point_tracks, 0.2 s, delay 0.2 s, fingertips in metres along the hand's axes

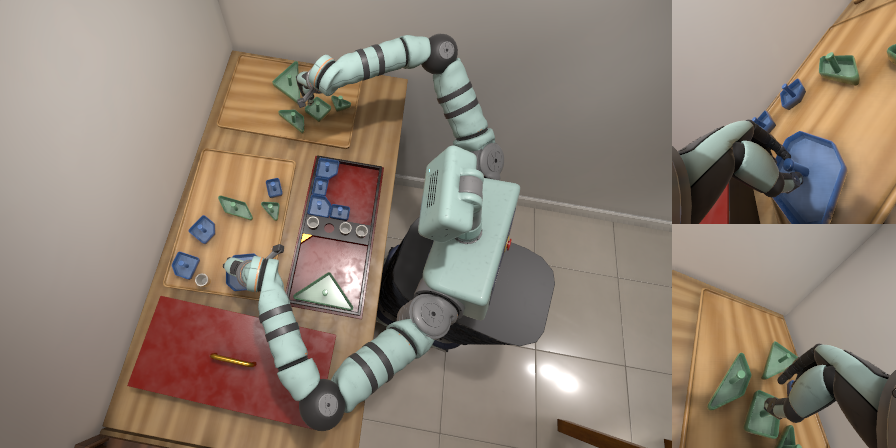R -87 -374 1016, -3 32 95, -52 -81 26, 13, tips 13 21 104, 13 57 106, 6 36 62. L -253 127 930, -3 31 95, 95 30 -7, 10, tips 13 -23 104, 13 -55 105, 5 -36 62. Base. Camera 978, 3 -31 -95
0: (303.1, 66.4, 0.902)
1: (308.3, 100.9, 1.012)
2: (302.7, 92.8, 1.020)
3 thumb: (0.013, 0.021, 0.104)
4 index: (0.013, 0.057, 0.106)
5 middle: (0.006, 0.036, 0.062)
10: (230.2, 260.5, 0.816)
11: (246.8, 271.5, 0.929)
12: (236.5, 268.0, 0.931)
13 thumb: (0.013, -0.023, 0.104)
14 index: (0.013, -0.055, 0.105)
15 middle: (0.005, -0.036, 0.062)
base: (0.000, 0.000, 0.000)

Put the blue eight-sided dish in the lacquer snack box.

0: (303.1, 66.5, 0.902)
1: (308.3, 100.9, 1.012)
2: (302.7, 92.8, 1.020)
5 middle: (0.006, 0.037, 0.061)
10: (230.7, 260.9, 0.821)
11: (245.6, 271.2, 0.934)
12: (238.6, 268.9, 0.935)
13 thumb: (0.013, -0.029, 0.104)
14 index: (0.014, -0.047, 0.105)
